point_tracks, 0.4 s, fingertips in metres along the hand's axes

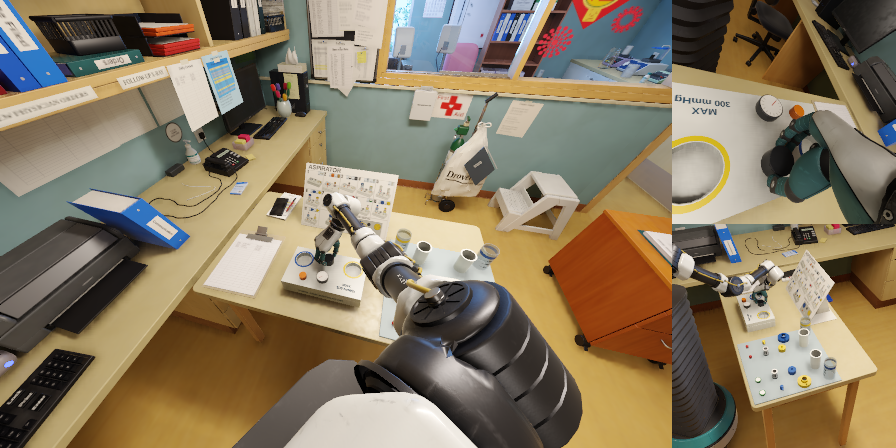R -28 132 868, 0 71 71, -78 45 -44, 36, tips 15 20 125, 24 71 126, 7 71 126, -9 40 66, -22 40 59. Base. Head -43 45. Camera 1561, 0 -70 -71
0: (326.8, 236.6, 0.783)
1: (333.4, 253.5, 0.881)
2: (321.8, 260.9, 0.856)
3 thumb: (0.015, 0.020, 0.125)
4 index: (0.024, 0.071, 0.126)
5 middle: (0.007, 0.071, 0.126)
6 ring: (-0.009, 0.040, 0.066)
7 little: (-0.022, 0.040, 0.059)
base: (0.000, 0.000, 0.000)
head: (-0.747, 0.786)

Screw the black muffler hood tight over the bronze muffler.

0: (327.4, 236.8, 0.783)
1: (333.1, 257.3, 0.869)
2: (323.0, 257.4, 0.868)
3 thumb: (0.017, 0.041, 0.120)
4 index: (0.022, 0.062, 0.123)
5 middle: (0.005, 0.062, 0.122)
6 ring: (-0.009, 0.040, 0.063)
7 little: (-0.021, 0.040, 0.057)
